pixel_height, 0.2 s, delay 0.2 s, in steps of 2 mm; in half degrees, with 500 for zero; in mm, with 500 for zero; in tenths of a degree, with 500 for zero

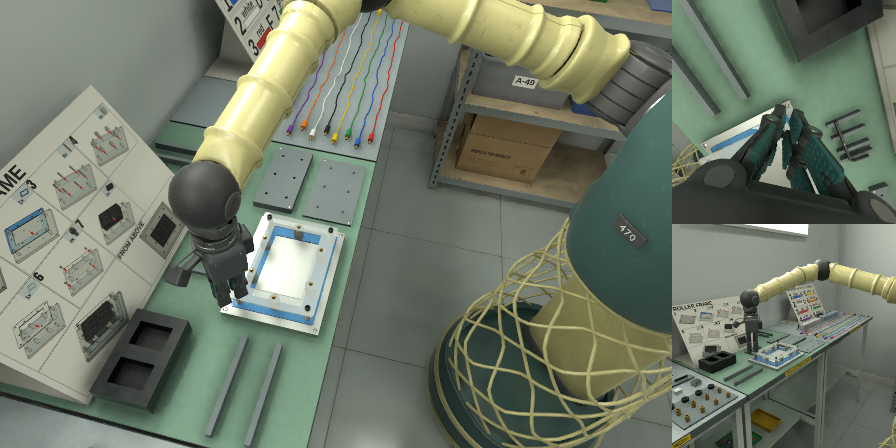R -137 640 370, 1 100 0, -56 0 83, 8. Base. Camera 1568, 5 77 63, 100 -6 0

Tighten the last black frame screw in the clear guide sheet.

R228288464500517500492 B500500500
